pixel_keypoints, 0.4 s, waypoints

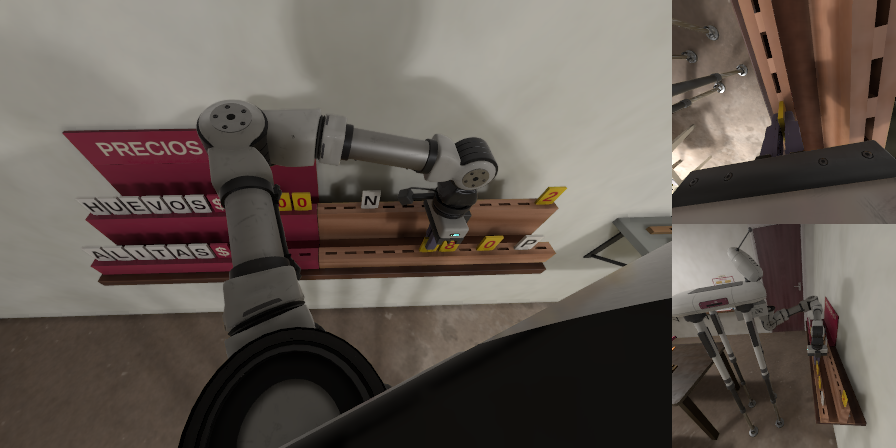R 217 42 584, 0 62 78, -2 -78 62, 5. Base. Head -23 52. Camera 1426, 0 -61 -79

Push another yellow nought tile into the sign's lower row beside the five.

R617448422598512438596503432 B500500500 E500500
